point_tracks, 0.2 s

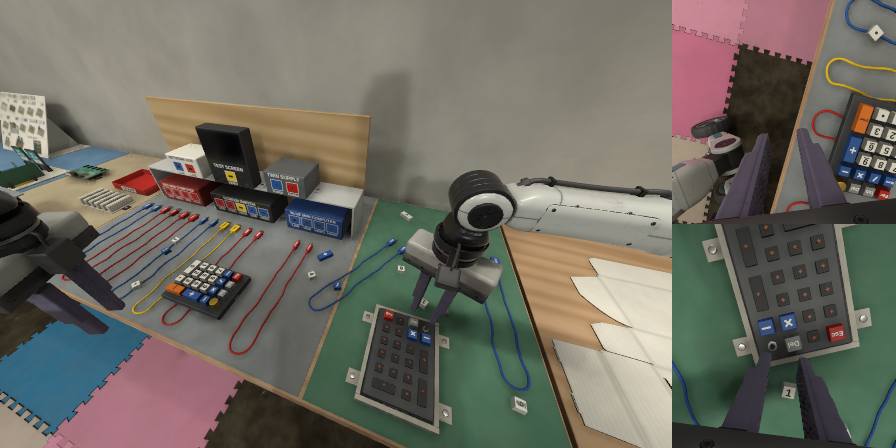R 178 171 445, 0 77 63, -75 -42 51, 28. L -380 150 367, 0 78 63, -6 -63 77, 29. Base. Head -8 39. Camera 474, 0 -78 -63
0: (443.2, 270.4, 0.369)
1: (436.4, 316.7, 0.432)
2: (413.2, 301.7, 0.457)
10: (43.1, 266.5, 0.292)
11: (114.0, 300.8, 0.386)
12: (91.8, 329.2, 0.348)
base: (0.000, 0.000, 0.000)
head: (-0.145, 0.683)

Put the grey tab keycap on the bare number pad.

0: (456.8, 264.8, 0.381)
1: (445.1, 313.7, 0.439)
2: (428.4, 293.7, 0.474)
10: (43.3, 266.8, 0.292)
11: (114.1, 301.0, 0.386)
12: (91.9, 329.4, 0.348)
